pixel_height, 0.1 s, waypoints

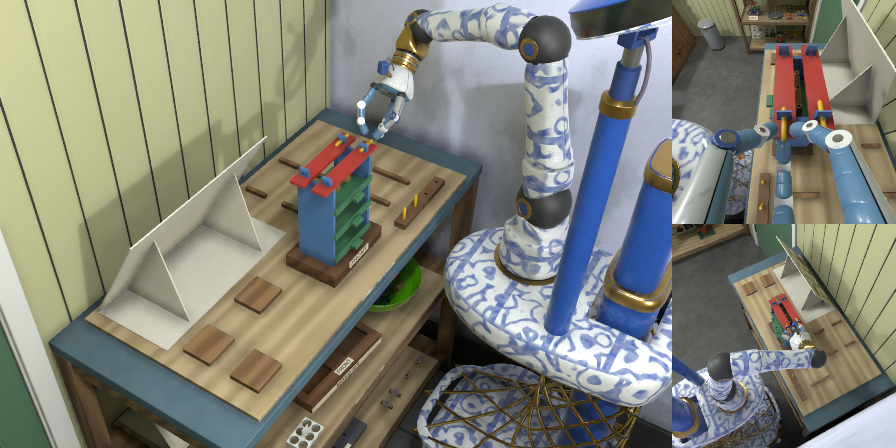R 82 999 1415, -42 64 -64, -55 38 74, 17, tips 0 -16 147, 14 8 146, -14 8 146. Base. Camera 1290, 0 67 75, 100 0 0

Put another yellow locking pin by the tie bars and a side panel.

R370133292500500500499t500500500i500500500m501499500 B500500500
